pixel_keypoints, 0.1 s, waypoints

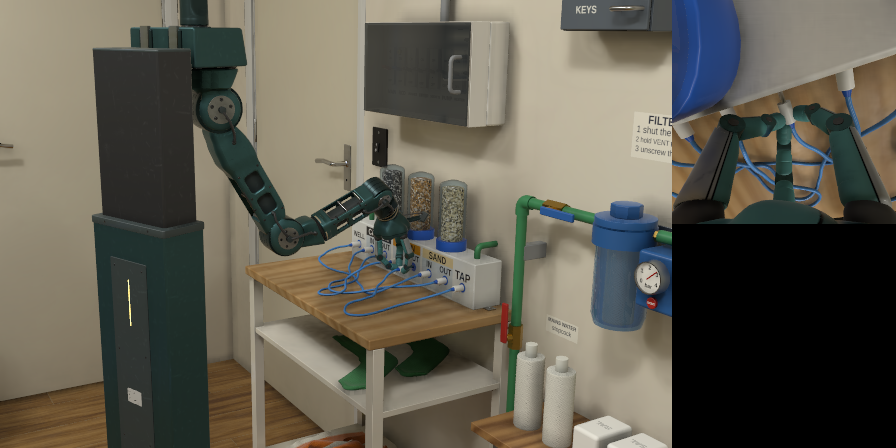R 165 113 2215, 18 93 32, -31 37 -88, 6, tips 0 -7 147, 17 10 153, -6 4 148. Base. Camera 662, 0 -97 -23

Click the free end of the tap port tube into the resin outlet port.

R554500500567553507563567498t500524483i455474457m531482468 B500500500
